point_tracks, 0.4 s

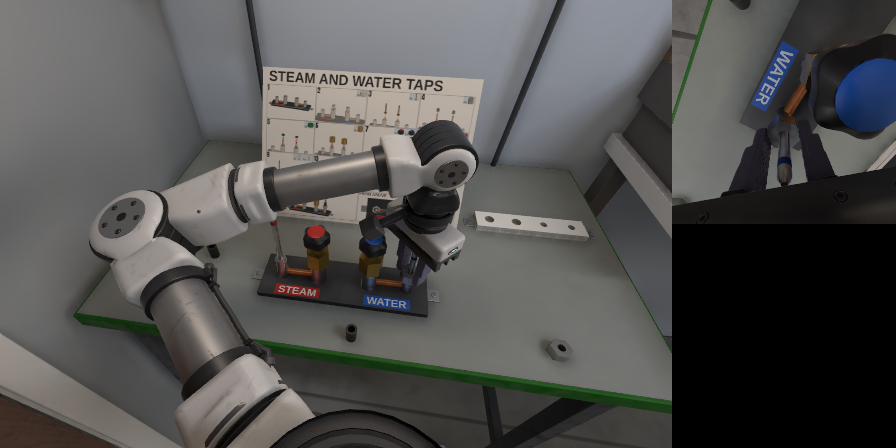R 124 76 547, 0 70 72, -55 -60 58, 28. Base. Head 8 46. Camera 516, 0 -70 -72
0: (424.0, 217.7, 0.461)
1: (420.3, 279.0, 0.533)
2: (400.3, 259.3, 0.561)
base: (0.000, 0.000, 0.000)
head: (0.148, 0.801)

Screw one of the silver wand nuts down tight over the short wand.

0: (424.0, 217.7, 0.461)
1: (422.8, 280.9, 0.530)
2: (397.9, 257.5, 0.563)
